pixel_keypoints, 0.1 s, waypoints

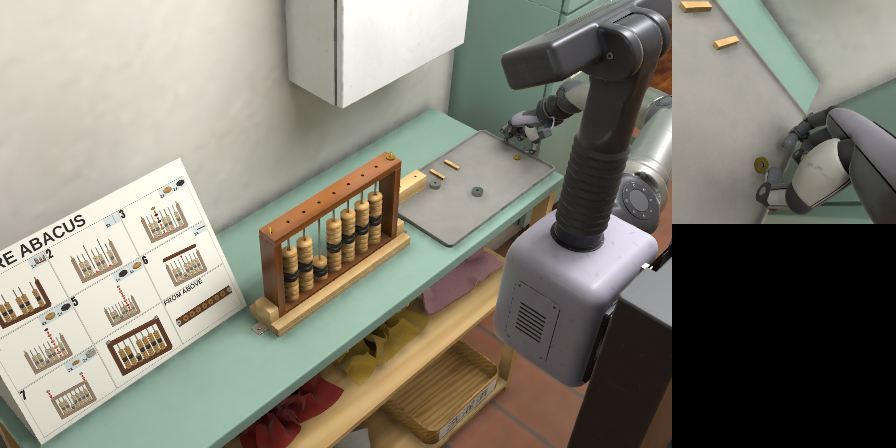R 411 -169 1779, 0 75 66, -69 -47 54, 15, tips 14 20 90, 14 58 92, 5 37 62, -8 34 55. Base. Camera 1086, 0 -75 -66

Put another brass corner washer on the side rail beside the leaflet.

R689319502685391503676383501t500501500i500499500m500500500r500500500 B500500500
